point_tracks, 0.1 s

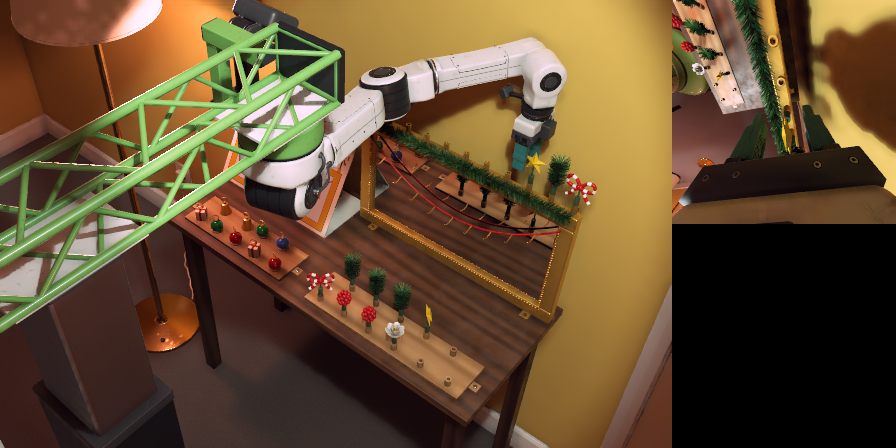R 428 -148 1760, 0 73 69, 66 -52 55, 51. Base. Camera 1545, 0 -73 -69
0: (534.5, 113.3, 1.677)
1: (516.8, 164.7, 1.741)
2: (533.4, 149.7, 1.779)
base: (0.000, 0.000, 0.000)

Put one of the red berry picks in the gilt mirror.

0: (515.7, 106.9, 1.683)
1: (498.7, 158.4, 1.746)
2: (515.6, 143.7, 1.785)
